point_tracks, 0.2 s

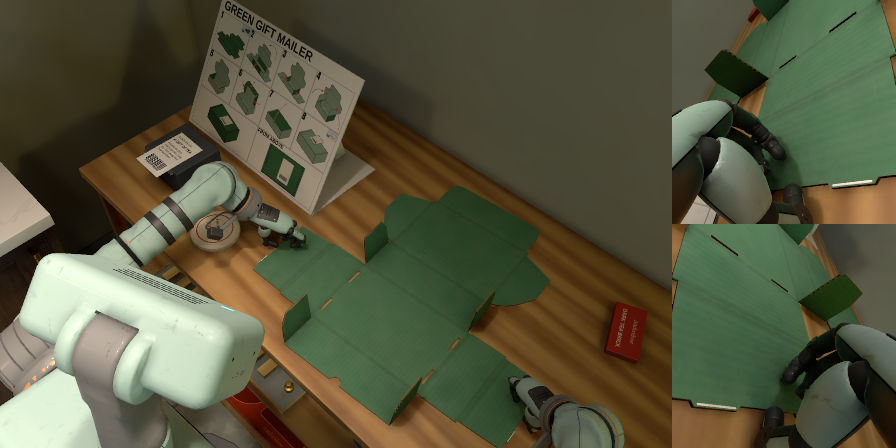R 303 305 1107, 1 54 84, -27 -81 52, 12, tips 12 21 91, 15 56 91, 5 37 63. L -100 47 1334, 14 63 76, -98 0 18, 13, tips 12 -21 91, 14 -56 91, 5 -37 62. Base. Camera 1865, -1 -65 -76
0: (537.3, 384.2, 1.006)
1: (523.5, 418.4, 1.098)
2: (515.4, 399.6, 1.115)
3: (0.012, 0.021, 0.091)
4: (0.015, 0.056, 0.091)
5: (0.005, 0.037, 0.063)
10: (271.6, 207.4, 1.243)
11: (276.7, 246.7, 1.337)
12: (292.8, 246.7, 1.331)
13: (0.012, -0.021, 0.091)
14: (0.014, -0.056, 0.091)
15: (0.005, -0.037, 0.062)
base: (0.000, 0.000, 0.000)

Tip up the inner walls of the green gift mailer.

0: (525.9, 373.9, 1.012)
1: (521.9, 414.0, 1.097)
2: (513.7, 397.2, 1.116)
3: (0.015, 0.024, 0.091)
5: (0.005, 0.037, 0.062)
10: (279.8, 211.7, 1.232)
11: (278.7, 246.0, 1.333)
12: (293.9, 247.3, 1.330)
13: (0.016, -0.023, 0.091)
14: (0.014, -0.056, 0.092)
